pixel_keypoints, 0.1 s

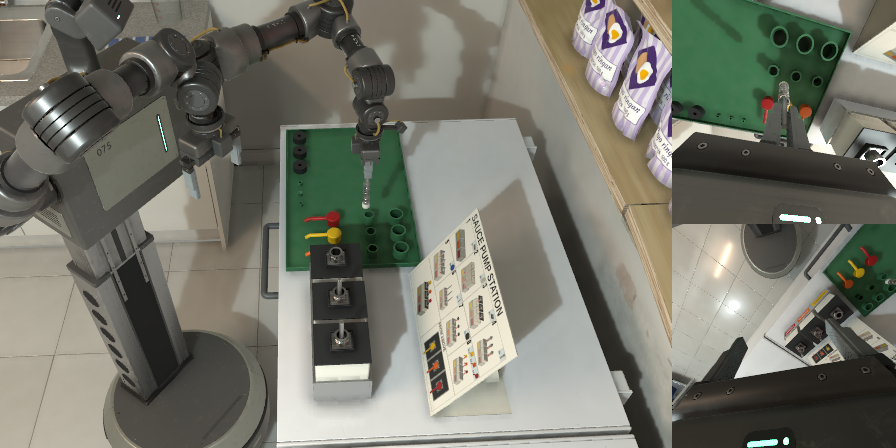R -238 -97 1296, 0 68 74, 58 -60 55, 110. L 86 -140 1750, 1 68 74, 5 73 -68, 9. Base. Camera 1434, 0 -67 -74

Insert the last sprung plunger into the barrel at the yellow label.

R371356499357455499401400499 L527375465526432469525424466 B500500500
